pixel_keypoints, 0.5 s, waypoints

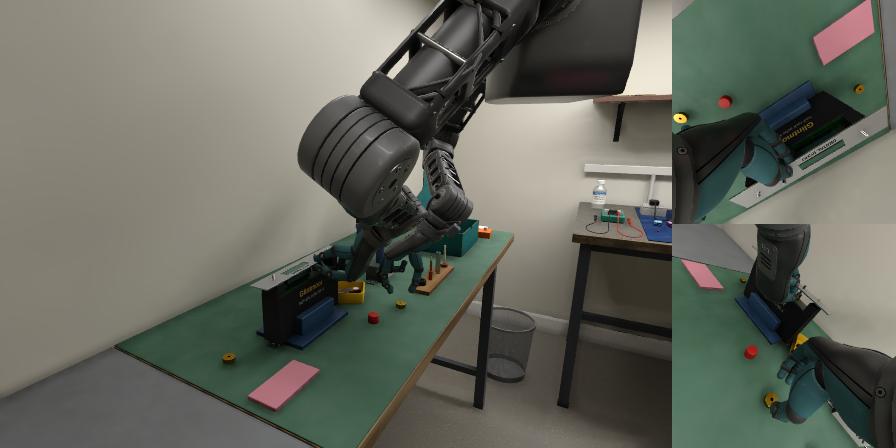R 152 149 948, 1 97 24, -99 -3 14, 34, tips 15 22 124, 24 71 125, 7 71 125, -10 40 66. L -35 82 868, -86 1 51, -14 -97 -20, 0, tips 15 -41 124, 23 -53 126, 6 -53 125, -10 -43 56. Base. Camera 432, -1 -97 -24

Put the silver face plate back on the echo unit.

R565520500573594500553592499t500499500i500500500m500500500r500500500 L538559487488545491489568493t500507500i500491499m500493500r500503505
